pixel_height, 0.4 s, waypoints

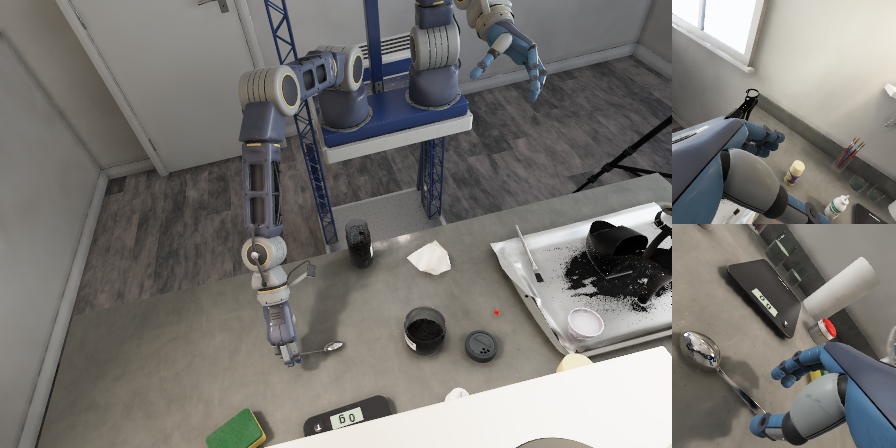R -210 816 408, 2 99 -13, 13 -13 -98, 40, tips 12 11 105, 21 63 107, 6 65 105, -8 34 54. L 227 404 661, -47 38 -80, -88 -13 45, 81, tips 13 10 103, 18 -89 104, 3 -89 105, -11 -90 102. Camera 853, -11 73 67, 99 15 0

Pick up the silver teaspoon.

R319338048504500501506t500498500i499505499m500503500r500500500 L504079448
